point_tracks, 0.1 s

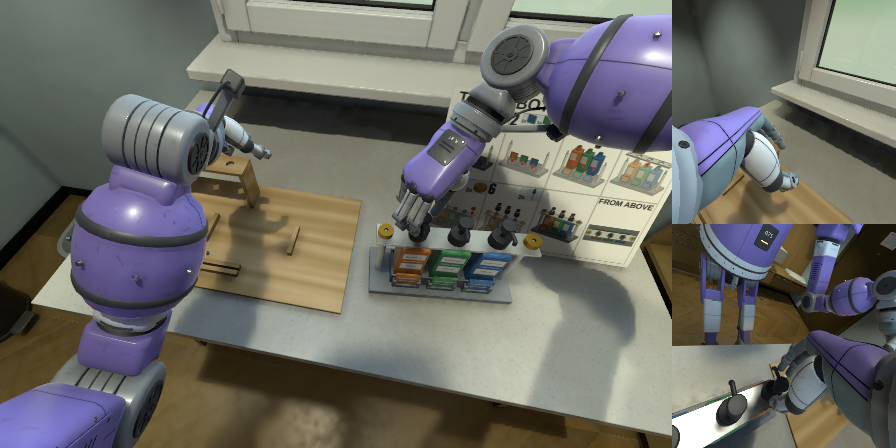R 136 -10 478, -1 59 81, -81 47 -35, 38, tips 15 21 125, 24 73 125, 6 73 125, -10 40 66. L -133 -130 502, 47 11 88, 67 60 -43, 26, tips 15 -19 124, 15 -76 126, 6 -44 74, -10 -41 66. Base. Head 3 54. Camera 574, 0 -58 -81
0: (446.3, 156.7, 0.381)
1: (436.4, 207.8, 0.488)
2: (409.6, 225.2, 0.467)
3: (0.015, 0.021, 0.125)
4: (0.024, 0.073, 0.125)
5: (0.006, 0.073, 0.125)
6: (-0.010, 0.040, 0.066)
10: (186.9, 110.8, 0.397)
11: (260.5, 149.8, 0.492)
12: (244.7, 135.8, 0.512)
13: (0.015, -0.019, 0.124)
14: (0.015, -0.076, 0.126)
15: (0.006, -0.044, 0.074)
16: (-0.010, -0.041, 0.066)
base: (0.000, 0.000, 0.000)
head: (0.051, 0.948)

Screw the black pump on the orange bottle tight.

0: (441.4, 168.9, 0.397)
1: (433.6, 215.5, 0.504)
2: (407.7, 232.9, 0.484)
4: (0.024, 0.074, 0.125)
6: (-0.010, 0.040, 0.065)
10: (186.9, 110.7, 0.397)
11: (260.7, 149.6, 0.492)
12: (244.9, 135.6, 0.512)
14: (0.015, -0.075, 0.126)
16: (-0.010, -0.040, 0.065)
head: (0.049, 0.946)
